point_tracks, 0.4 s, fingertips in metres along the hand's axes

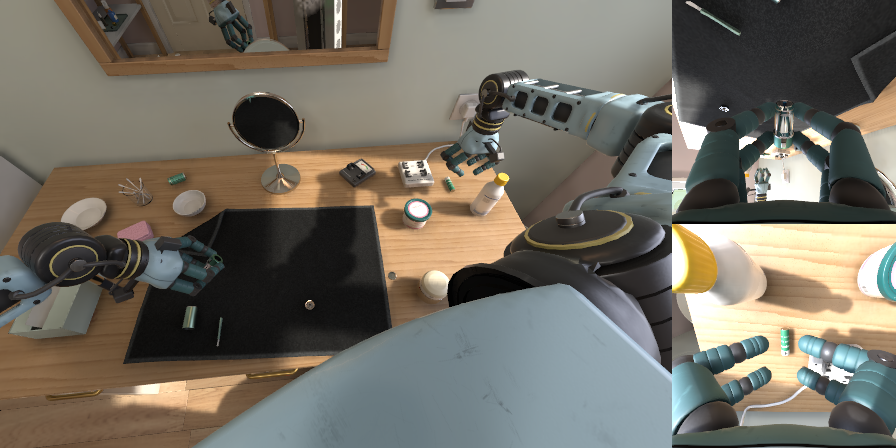R 340 -137 728, 0 61 79, -99 11 -8, 25, tips 19 -21 109, 19 20 109, -19 21 109, -19 -20 109. L -253 84 538, 40 21 89, -60 -67 43, 14, tips 19 15 130, 19 -15 130, -19 -17 130, -19 16 130. Base. Head -31 57. Camera 621, 0 -54 -84
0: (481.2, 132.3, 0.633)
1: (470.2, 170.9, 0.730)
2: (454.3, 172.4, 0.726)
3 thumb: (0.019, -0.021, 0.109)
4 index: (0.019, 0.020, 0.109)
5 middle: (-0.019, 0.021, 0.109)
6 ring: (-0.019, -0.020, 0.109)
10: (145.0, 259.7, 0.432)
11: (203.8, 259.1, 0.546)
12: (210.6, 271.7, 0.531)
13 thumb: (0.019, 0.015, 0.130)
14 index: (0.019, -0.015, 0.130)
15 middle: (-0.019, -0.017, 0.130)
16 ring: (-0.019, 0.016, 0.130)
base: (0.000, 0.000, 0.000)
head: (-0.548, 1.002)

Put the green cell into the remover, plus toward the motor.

0: (478.5, 138.0, 0.646)
1: (468.2, 174.9, 0.743)
2: (452.5, 176.4, 0.740)
4 index: (0.019, 0.021, 0.108)
5 middle: (-0.019, 0.020, 0.108)
6 ring: (-0.019, -0.020, 0.108)
10: (144.0, 260.5, 0.431)
11: (204.5, 262.1, 0.542)
12: (208.6, 269.6, 0.533)
13 thumb: (0.019, 0.000, 0.124)
14 index: (0.019, 0.012, 0.115)
15 middle: (-0.019, 0.011, 0.116)
16 ring: (-0.019, -0.016, 0.110)
